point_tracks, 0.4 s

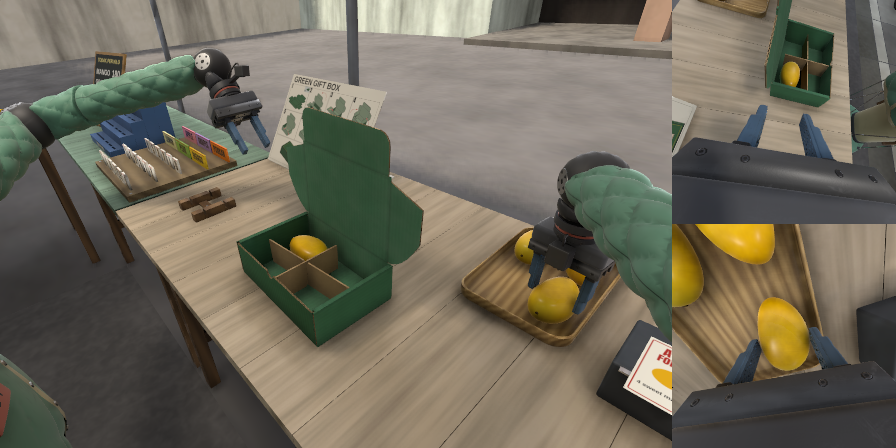R 376 117 648, 5 85 53, 57 41 -71, 68. L -184 -180 858, 49 86 -9, -76 38 -53, 46. Base. Camera 513, -5 -84 -53
0: (575.1, 233.3, 0.584)
1: (531.0, 278.4, 0.679)
2: (581.7, 306.3, 0.616)
10: (228.8, 99.5, 0.870)
11: (240.5, 147.7, 0.841)
12: (266.1, 139.8, 0.876)
base: (0.000, 0.000, 0.000)

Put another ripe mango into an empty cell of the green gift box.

0: (575.8, 233.1, 0.583)
1: (533.9, 279.3, 0.675)
2: (578.8, 304.3, 0.620)
10: (228.8, 99.4, 0.870)
11: (240.4, 147.6, 0.841)
12: (266.1, 139.8, 0.876)
